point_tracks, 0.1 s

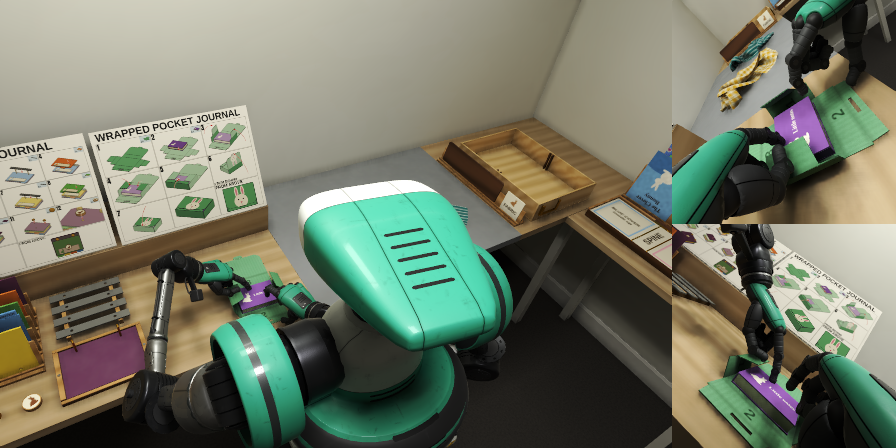R -161 220 1277, -52 31 79, -54 -84 -2, 44, tips 16 6 118, 15 86 118, 6 44 74, -10 41 66, -21 39 60. L -300 195 1307, 0 69 72, -81 42 -40, 0, tips 33 -78 94, 29 -111 121, 5 -40 64, -10 -38 59, -22 -38 54. Base. Camera 1066, 10 -74 -67
0: (294.7, 297.2, 1.181)
1: (280.7, 315.9, 1.277)
2: (267.6, 295.8, 1.276)
3: (0.016, 0.006, 0.118)
4: (0.015, 0.086, 0.118)
5: (0.006, 0.044, 0.074)
6: (-0.010, 0.041, 0.066)
7: (-0.021, 0.039, 0.060)
10: (216.8, 267.1, 1.221)
11: (221.1, 296.5, 1.303)
12: (227.8, 293.0, 1.311)
13: (0.033, -0.078, 0.094)
14: (0.029, -0.111, 0.121)
15: (0.005, -0.040, 0.064)
16: (-0.010, -0.038, 0.059)
17: (-0.022, -0.038, 0.054)
base: (0.000, 0.000, 0.000)

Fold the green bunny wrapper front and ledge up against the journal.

0: (294.2, 292.9, 1.177)
1: (279.8, 311.5, 1.273)
2: (267.2, 292.0, 1.271)
3: (0.015, 0.008, 0.117)
4: (0.015, 0.086, 0.119)
5: (0.006, 0.043, 0.075)
10: (218.5, 268.9, 1.228)
11: (221.1, 298.8, 1.309)
12: (227.8, 295.4, 1.317)
14: (0.028, -0.104, 0.124)
17: (-0.021, -0.038, 0.054)
